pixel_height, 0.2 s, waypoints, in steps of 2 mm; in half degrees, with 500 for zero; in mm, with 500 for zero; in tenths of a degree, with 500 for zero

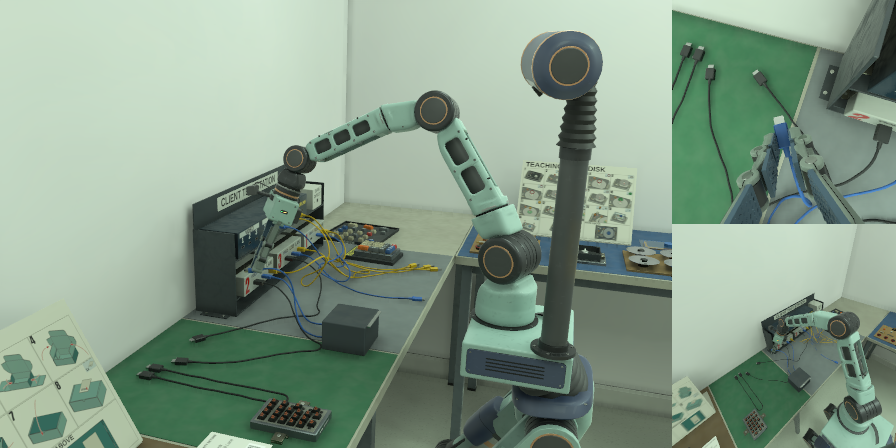R -186 554 1595, -37 92 -10, -25 1 97, 15. Base. Camera 1536, 0 27 96, 100 -2 0

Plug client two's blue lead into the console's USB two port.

R266251495500518500485 B500500500
